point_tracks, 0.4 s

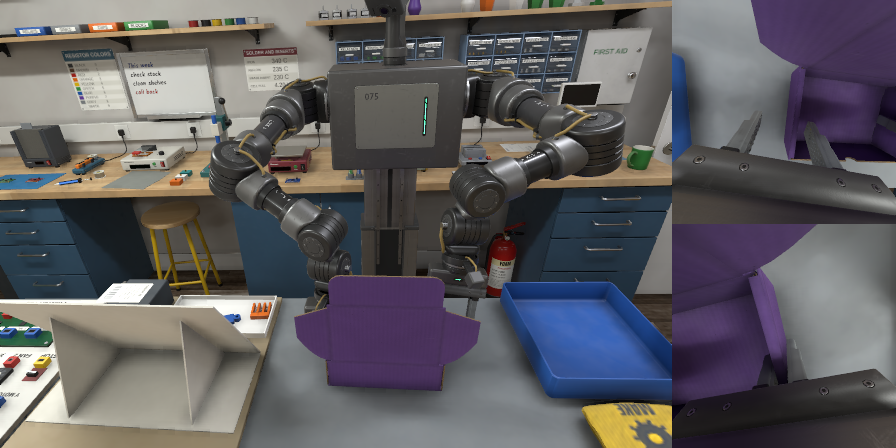R -7 281 855, 3 94 34, -99 0 11, 9. L 237 205 791, -6 96 26, -98 -11 18, 60. Base. Camera 673, -5 -88 -47
0: (330.1, 301.3, 0.814)
1: (338.5, 348.1, 0.853)
2: (325.6, 347.6, 0.856)
10: (457.0, 267.7, 0.760)
11: (429.0, 318.5, 0.798)
12: (468.7, 324.5, 0.784)
base: (0.000, 0.000, 0.000)

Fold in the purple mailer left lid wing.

0: (331.2, 304.2, 0.817)
1: (339.0, 350.5, 0.856)
2: (327.4, 350.1, 0.859)
10: (517.3, 270.5, 0.740)
11: (471.9, 316.9, 0.756)
12: (513.2, 337.2, 0.717)
